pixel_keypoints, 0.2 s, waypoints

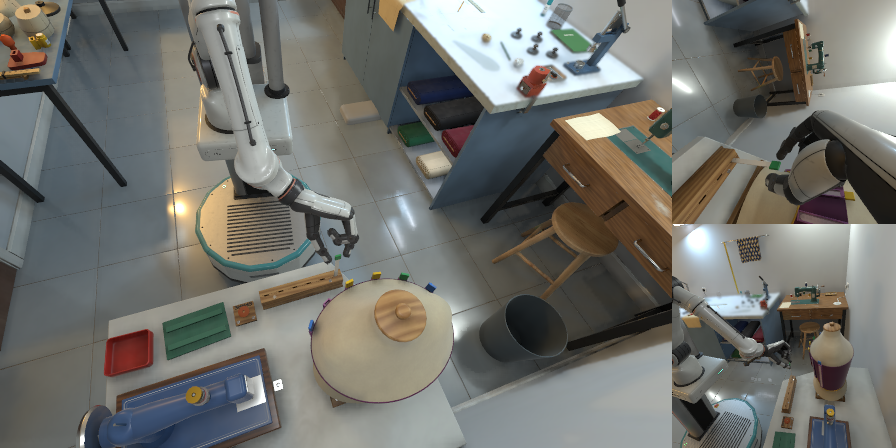R 3 77 796, 19 93 30, 93 -27 24, 14, tips 30 42 178, 30 93 178, 9 62 106, -14 57 94, -30 54 89. Camera 881, 7 -53 -84

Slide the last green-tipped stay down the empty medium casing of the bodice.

R491477500495547501506542499t499504500i500498500m500500500r500500500l500500500
